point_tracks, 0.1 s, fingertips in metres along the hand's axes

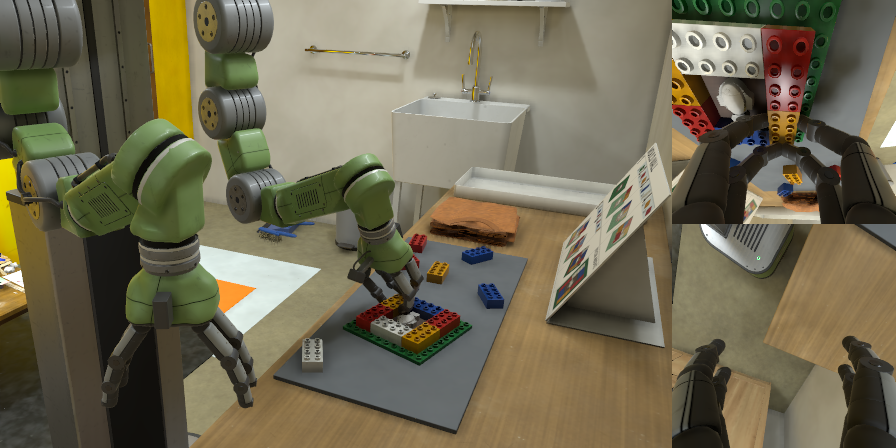R -173 181 669, -2 94 35, 100 1 2, 126, tips 18 -74 147, 18 74 147, -18 74 147, -18 -74 147. L 110 130 1076, 26 77 58, -76 -21 62, 25, tips 18 19 145, 18 -22 145, -18 -7 144, -18 3 143. Base. Camera 1333, 2 -94 -35
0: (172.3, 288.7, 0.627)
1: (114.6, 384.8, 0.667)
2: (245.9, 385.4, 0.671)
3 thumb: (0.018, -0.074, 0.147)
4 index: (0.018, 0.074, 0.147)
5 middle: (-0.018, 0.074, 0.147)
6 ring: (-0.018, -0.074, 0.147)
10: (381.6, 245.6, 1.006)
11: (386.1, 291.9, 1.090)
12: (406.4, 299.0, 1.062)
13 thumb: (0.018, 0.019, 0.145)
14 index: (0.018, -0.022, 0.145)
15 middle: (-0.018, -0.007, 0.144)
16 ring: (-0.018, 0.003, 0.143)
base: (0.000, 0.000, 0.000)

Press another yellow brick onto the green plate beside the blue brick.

0: (174.2, 289.0, 0.627)
1: (116.0, 384.9, 0.667)
2: (247.4, 385.9, 0.671)
10: (379.9, 251.6, 1.007)
11: (387.5, 296.8, 1.089)
12: (400.9, 301.9, 1.071)
13 thumb: (0.018, 0.006, 0.140)
14 index: (0.018, -0.002, 0.138)
15 middle: (-0.018, 0.010, 0.135)
16 ring: (-0.018, -0.013, 0.134)
